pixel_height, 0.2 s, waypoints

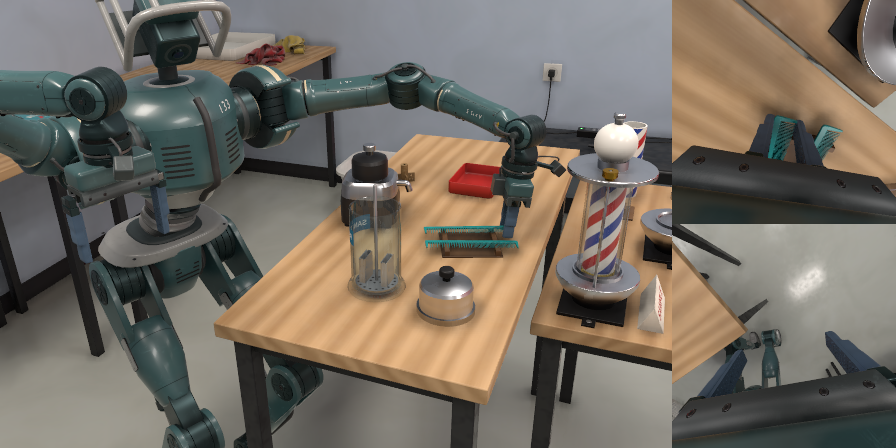R -319 415 847, 0 100 0, -72 0 -69, 110. L 328 620 1244, -11 99 1, -6 1 -100, 28. Base. Camera 644, -2 43 90, 100 4 0

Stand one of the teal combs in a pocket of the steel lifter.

R124237230 L505217049500500498472 B500500500
